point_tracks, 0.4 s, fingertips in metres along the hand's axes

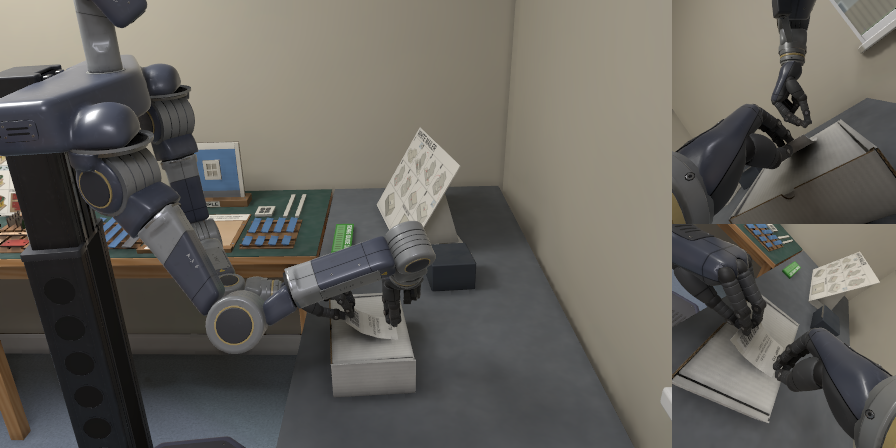R 112 182 1123, 5 92 40, -2 -40 92, 0, tips 15 42 124, 24 50 125, 7 50 125, -10 41 60, -22 40 55. L 21 177 1156, 80 55 25, -60 74 31, 0, tips 15 -42 124, 23 -53 125, 6 -53 124, -10 -43 56, -22 -41 51. Base. Camera 749, -5 -92 -40
0: (392.5, 262.2, 1.075)
1: (393.4, 320.1, 1.114)
2: (392.3, 314.4, 1.132)
3 thumb: (0.015, 0.042, 0.124)
4 index: (0.024, 0.050, 0.125)
5 middle: (0.007, 0.050, 0.125)
6 ring: (-0.010, 0.041, 0.060)
7 little: (-0.022, 0.040, 0.055)
10: (296.8, 280.4, 1.126)
11: (342.7, 315.3, 1.159)
12: (348.8, 308.4, 1.153)
13 thumb: (0.015, -0.042, 0.124)
14 index: (0.023, -0.053, 0.125)
15 middle: (0.006, -0.053, 0.124)
16 ring: (-0.010, -0.043, 0.056)
17 little: (-0.022, -0.041, 0.051)
base: (0.000, 0.000, 0.000)

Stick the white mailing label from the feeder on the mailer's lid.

0: (388.7, 269.6, 1.121)
1: (390.2, 324.9, 1.159)
2: (389.2, 319.4, 1.178)
3 thumb: (0.015, 0.045, 0.123)
4 index: (0.023, 0.048, 0.124)
5 middle: (0.006, 0.049, 0.124)
7 little: (-0.021, 0.040, 0.055)
10: (293.7, 288.9, 1.133)
11: (339.3, 323.4, 1.167)
12: (345.5, 316.4, 1.161)
13 thumb: (0.014, -0.049, 0.121)
14 index: (0.022, -0.047, 0.123)
15 middle: (0.005, -0.049, 0.122)
16 ring: (-0.010, -0.042, 0.056)
17 little: (-0.021, -0.041, 0.051)
